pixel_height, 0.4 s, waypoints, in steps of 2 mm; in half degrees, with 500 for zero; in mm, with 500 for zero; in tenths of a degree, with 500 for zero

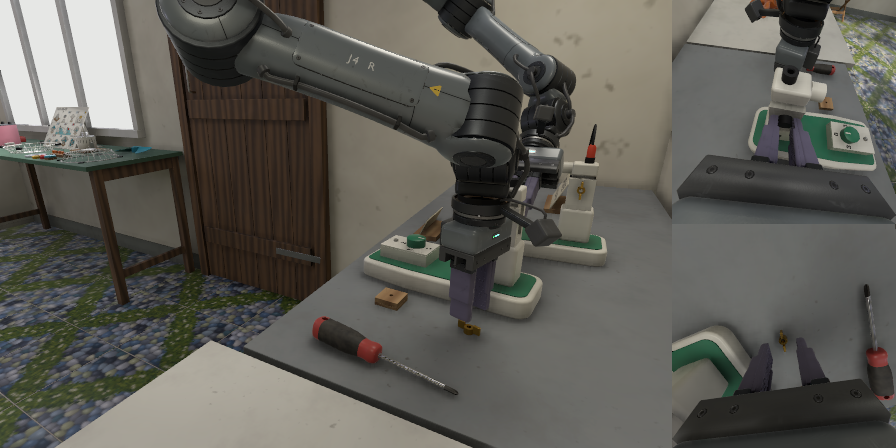R 179 282 477, 0 100 0, -75 0 -66, 35. L 280 188 605, -48 62 -62, -79 0 61, 18. Base. Camera 1127, -1 32 95, 100 2 0

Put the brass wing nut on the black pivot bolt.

R469315413500500500494 L511210470500500500491 B500500500
